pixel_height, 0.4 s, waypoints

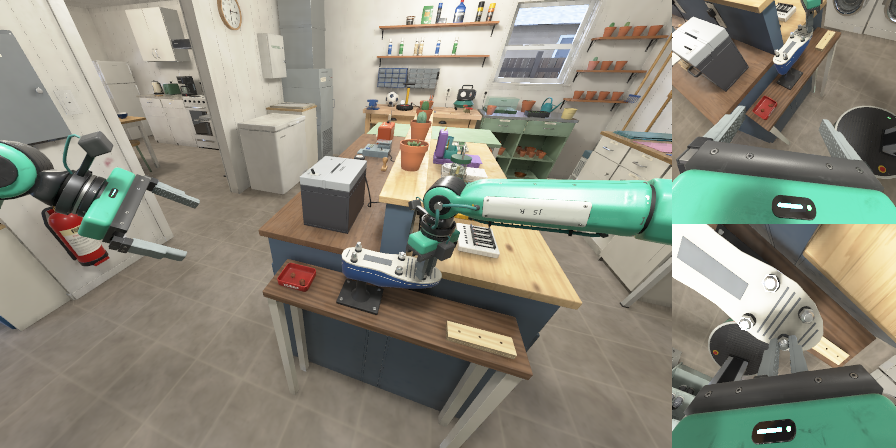R 219 428 428, 0 100 1, 89 0 45, 15. L -275 245 359, 68 65 34, 16 32 -93, 110. Base. Camera 618, 0 55 83, 100 0 0

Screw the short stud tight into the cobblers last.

R423271189500597500485 L184225373500500500500 B500501500
